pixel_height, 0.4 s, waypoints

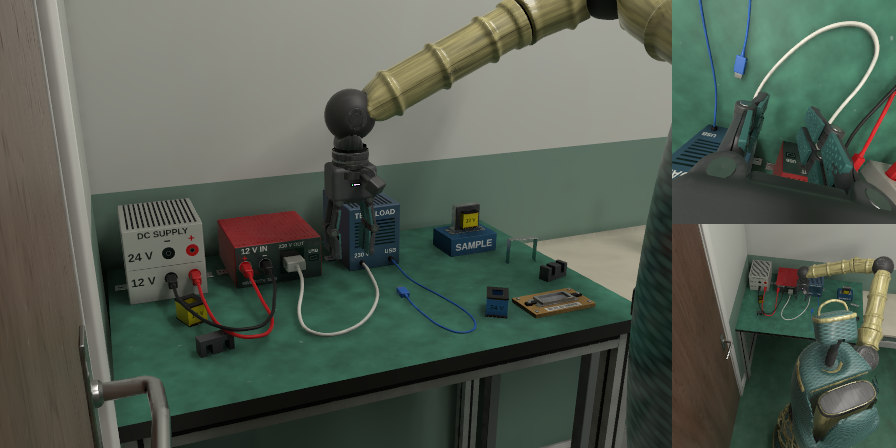R 20 406 1097, -1 100 3, -95 0 -31, 48. Base. Camera 505, 0 32 95, 100 1 0

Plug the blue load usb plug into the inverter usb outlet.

R402250091499503500500 B500500500
